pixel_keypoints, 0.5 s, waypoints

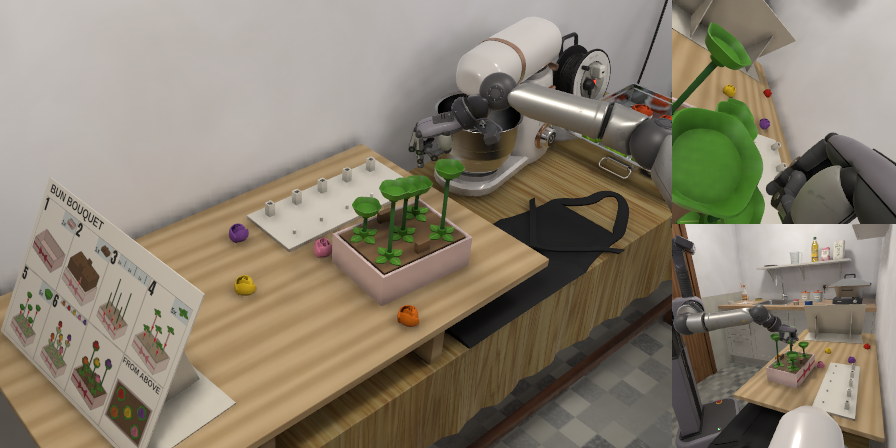R 168 -119 1607, -21 78 58, -98 -20 -8, 0, tips 18 37 68, 14 41 105, 5 36 62, -9 34 56. Base. Camera 1167, 2 -80 -59

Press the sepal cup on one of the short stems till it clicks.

R601339507588418507578415507t500500500i500500500m500500500r500500500 B500500500
